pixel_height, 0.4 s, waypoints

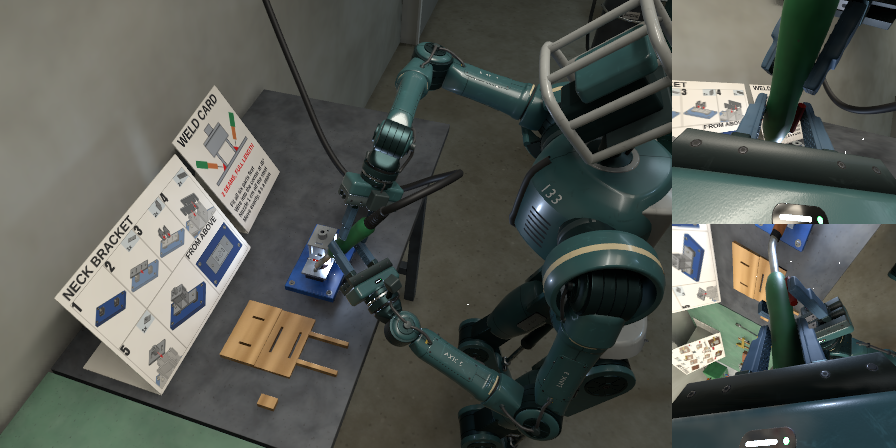R 15 873 807, -35 88 -32, 88 42 21, 34. L -5 913 820, -54 -41 74, 73 21 65, 43. Base. Camera 1117, -2 72 69, 100 2 0

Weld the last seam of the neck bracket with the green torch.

R355233245501501499491 L344242205500500500495 B500500500
